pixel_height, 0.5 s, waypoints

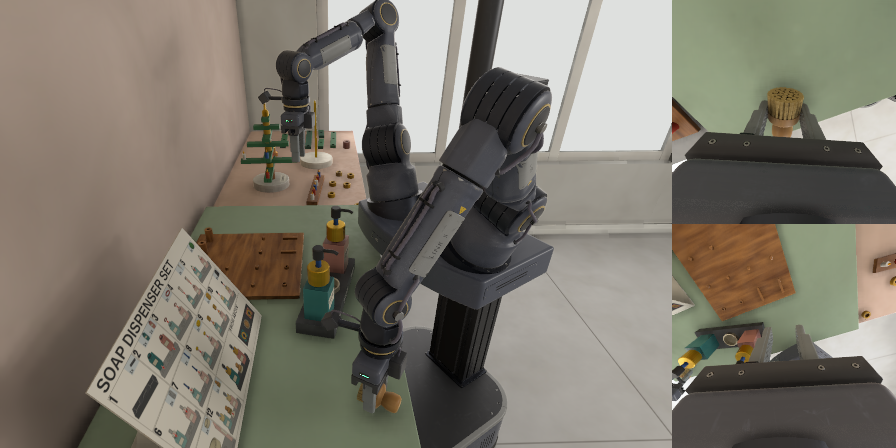R -101 391 1041, 0 100 0, 23 0 97, 33. L 71 630 480, 0 100 0, 48 0 88, 43. Base. Camera 672, 0 50 86, 100 0 0

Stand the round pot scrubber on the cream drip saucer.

R297154281 L369344120496434480490
